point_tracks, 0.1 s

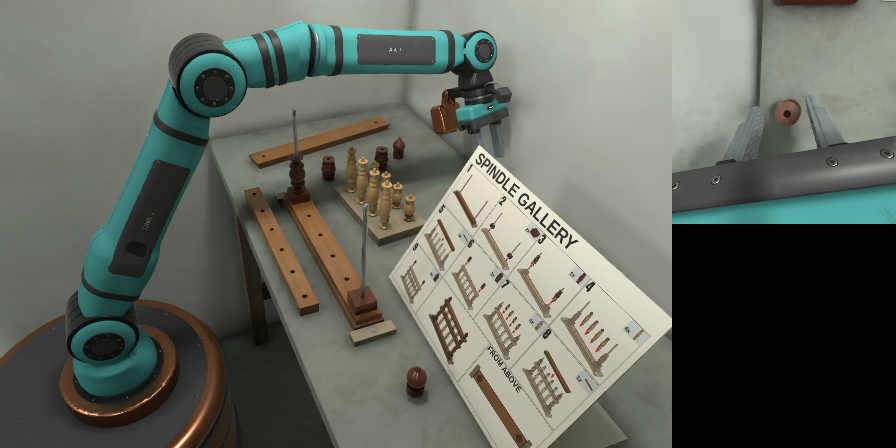R 341 -151 1184, 26 93 27, -80 37 -47, 47. Camera 718, 0 -79 -61
0: (479.1, 101.3, 1.151)
1: (499.3, 150.3, 1.199)
2: (479.1, 159.6, 1.168)

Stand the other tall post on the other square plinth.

0: (476.5, 113.6, 1.168)
1: (496.5, 161.4, 1.217)
2: (476.5, 170.8, 1.185)
